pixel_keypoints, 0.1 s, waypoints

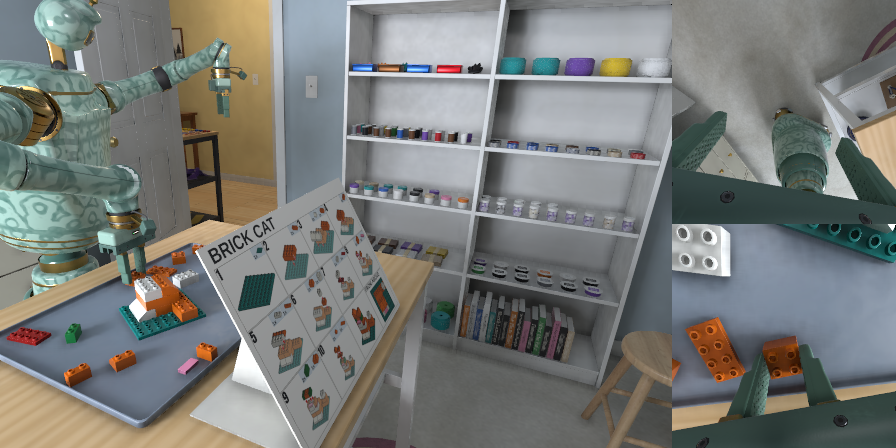R -459 115 939, -2 94 33, -35 31 -89, 30. L -419 -415 1535, -3 94 34, 42 32 -85, 110. Base. Camera 462, 2 -94 -34

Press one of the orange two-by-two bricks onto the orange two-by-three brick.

R289456463304530460289539469 L385282500391335500384330500 B500500500
